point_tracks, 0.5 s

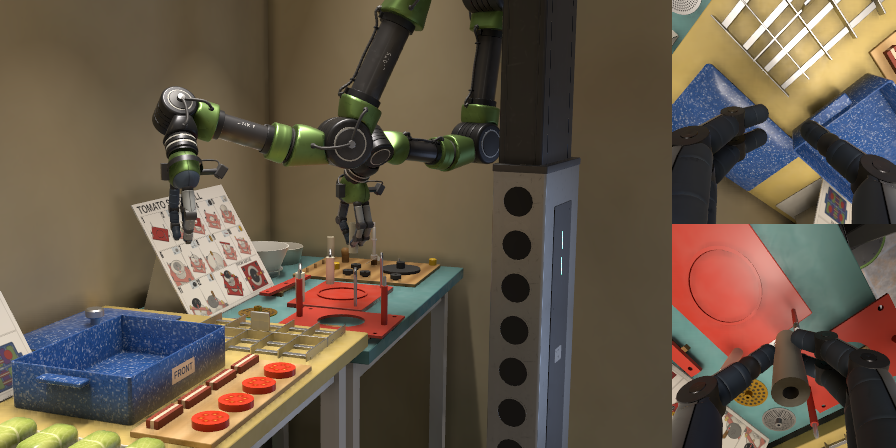R 39 35 2079, 0 99 17, 60 14 -79, 11, tips 0 -14 144, 12 14 146, -12 14 146. L -283 17 1672, 0 99 16, 36 15 -92, 27, tips 0 23 145, 12 -21 147, -12 -21 147. Base. Camera 536, 0 -99 -16
0: (352.2, 187.1, 2.059)
1: (347.8, 237.1, 2.091)
2: (356.0, 239.1, 2.067)
3: (0.000, -0.014, 0.144)
4: (0.012, 0.014, 0.146)
5: (-0.012, 0.014, 0.146)
10: (182.7, 168.3, 1.653)
11: (186.9, 234.0, 1.650)
12: (181.7, 230.0, 1.693)
13: (0.000, 0.023, 0.145)
14: (0.012, -0.021, 0.147)
15: (-0.012, -0.021, 0.147)
base: (0.000, 0.000, 0.000)

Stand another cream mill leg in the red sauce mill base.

0: (352.8, 188.8, 2.048)
1: (350.0, 239.5, 2.075)
2: (355.4, 240.7, 2.059)
3: (0.000, -0.009, 0.142)
4: (0.012, 0.008, 0.144)
5: (-0.012, 0.009, 0.145)
10: (182.8, 168.1, 1.653)
11: (187.0, 233.8, 1.650)
12: (181.8, 229.9, 1.694)
13: (0.000, 0.022, 0.146)
